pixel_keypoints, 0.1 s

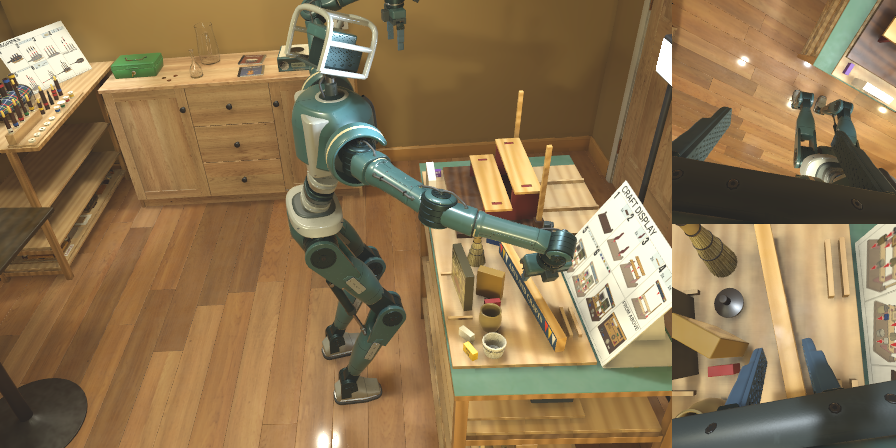R 527 136 1571, 1 40 92, 99 -14 6, 40. L 210 -645 2085, 9 80 59, 21 57 -80, 110. Base. Camera 2014, -9 -80 -59

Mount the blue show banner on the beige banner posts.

R705559525681584523703579523 L557175500 B500500500
